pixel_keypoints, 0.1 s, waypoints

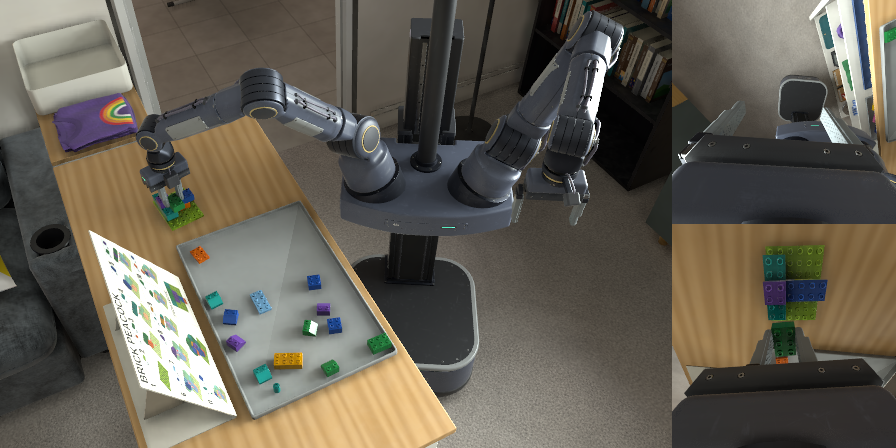R -427 -67 1732, 2 66 75, 79 -47 40, 30. L 438 -15 1394, 1 66 75, -100 -5 6, 110. Base. Camera 1348, -1 -66 -75

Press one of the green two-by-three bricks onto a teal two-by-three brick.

R323411506329462509335458502 L719427500 B500500501
